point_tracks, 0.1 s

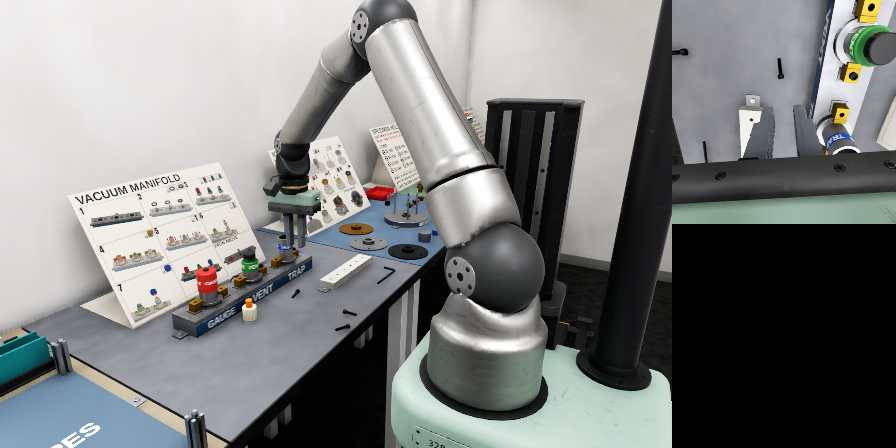R -92 40 1045, 1 95 32, -93 -11 36, 18. Base. Camera 494, -1 -95 -31
0: (293.0, 189.6, 1.007)
1: (302.4, 241.2, 1.038)
2: (287.6, 239.1, 1.052)
base: (0.000, 0.000, 0.000)

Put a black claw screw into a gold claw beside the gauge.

0: (294.1, 205.9, 1.013)
1: (303.4, 256.9, 1.043)
2: (288.6, 254.6, 1.057)
